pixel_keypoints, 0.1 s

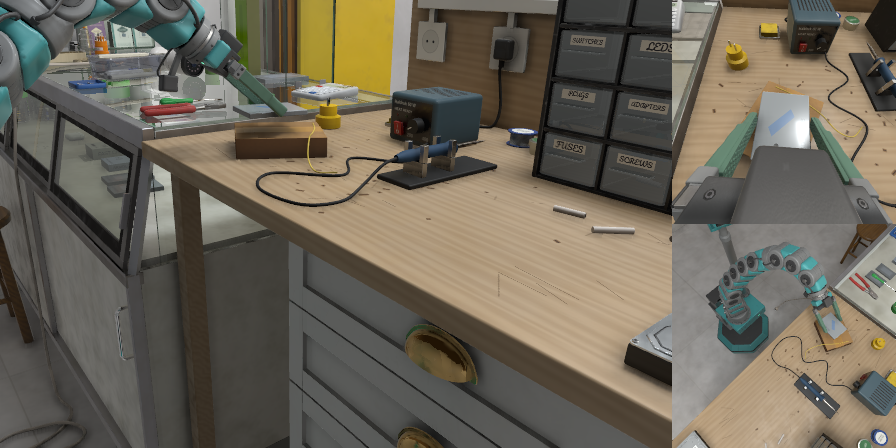R -114 -201 981, 62 50 60, 50 33 -80, 76. Camera 1156, 2 -93 -37

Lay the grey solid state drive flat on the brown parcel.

R385264514426326510448340516
